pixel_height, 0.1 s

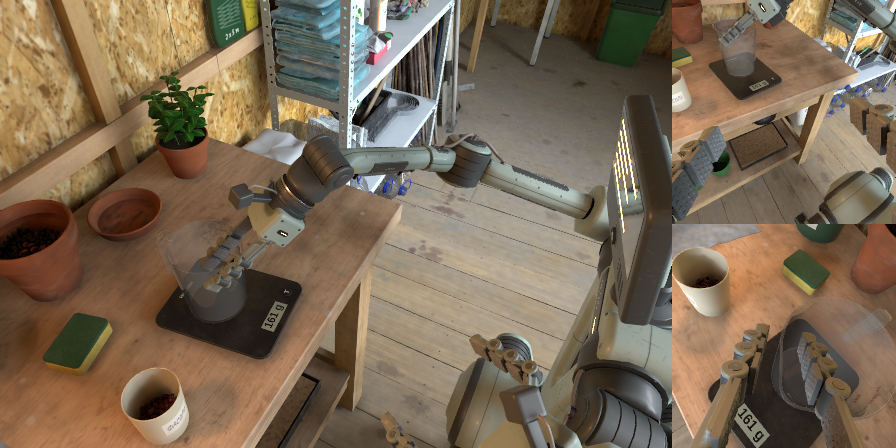R -181 589 499, -70 67 -22, -33 -3 94, 32. L 108 502 270, -43 42 80, 78 -28 56, 116. Camera 749, 0 70 71, 100 -1 0

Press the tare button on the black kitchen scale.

R227255186500499499500 L432379247
